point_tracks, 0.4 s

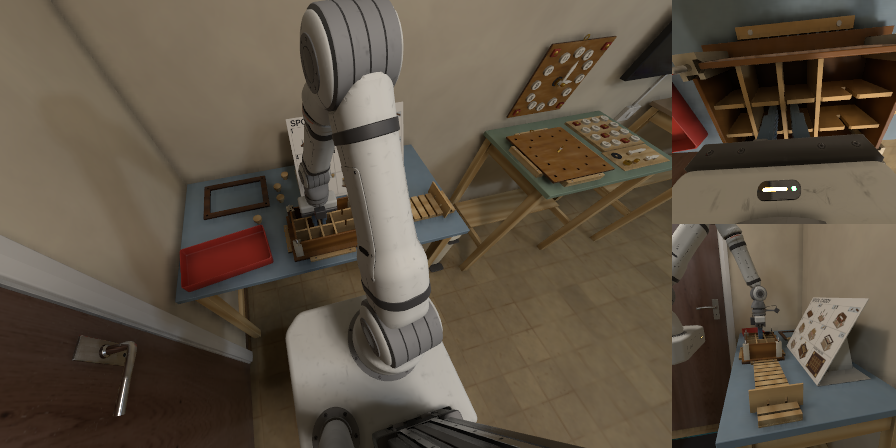R -55 -6 820, 0 57 82, 96 -22 15, 18. Base. Camera 738, 0 -56 -83
0: (316.2, 197.9, 0.721)
1: (313.1, 222.5, 0.817)
2: (324.0, 220.1, 0.823)
base: (0.000, 0.000, 0.000)

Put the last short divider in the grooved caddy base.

0: (317.0, 187.6, 0.686)
1: (313.7, 214.5, 0.782)
2: (325.1, 212.0, 0.787)
